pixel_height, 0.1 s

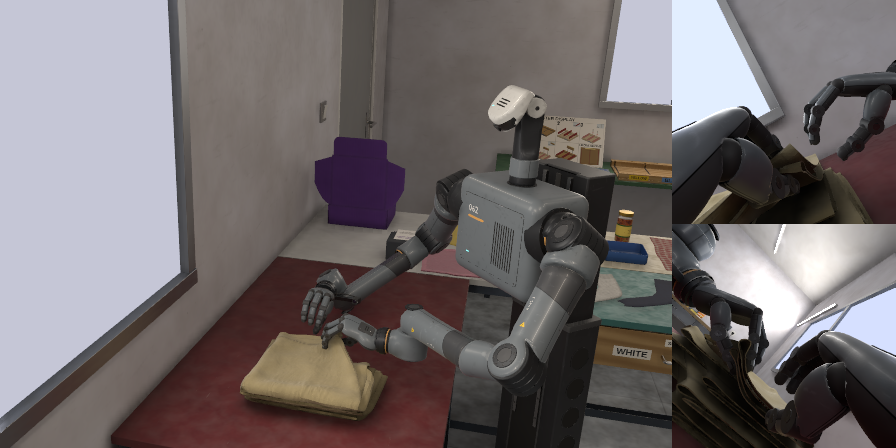R -28 827 1621, -25 58 -78, -6 -81 -58, 29, tips 17 24 124, 26 69 125, 6 69 125, -15 69 121. L 10 827 1544, -70 63 34, 64 76 -8, 2, tips 16 -33 125, 24 -52 125, 6 -52 124, -13 -48 121. Base. Camera 911, 1 32 95, 100 -3 0

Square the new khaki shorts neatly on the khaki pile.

R314317098508501496511t500494500i501506500m500506500r499506500 L329338084500500500498t502479493i499513495m500505498r500500500 B500500500
